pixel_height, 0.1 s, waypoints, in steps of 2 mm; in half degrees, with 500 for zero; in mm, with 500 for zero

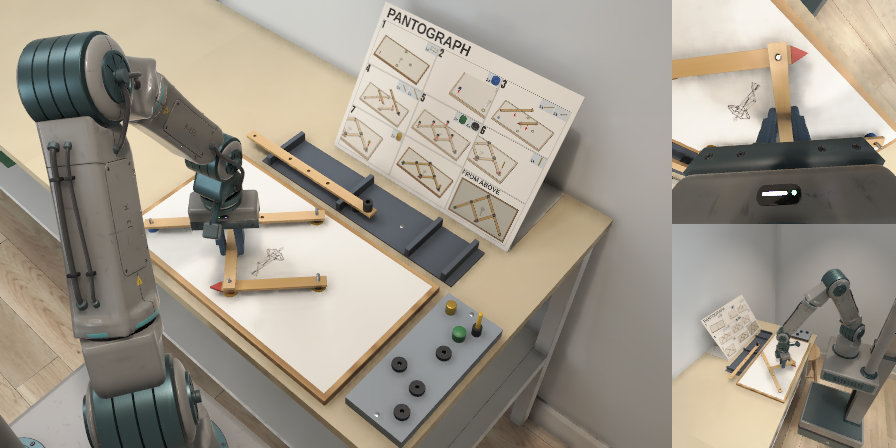R -198 1009 824, 0 100 0, -100 0 -3, 19. Camera 1853, -1 76 65, 100 2 0

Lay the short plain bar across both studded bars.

R231248419500499500490
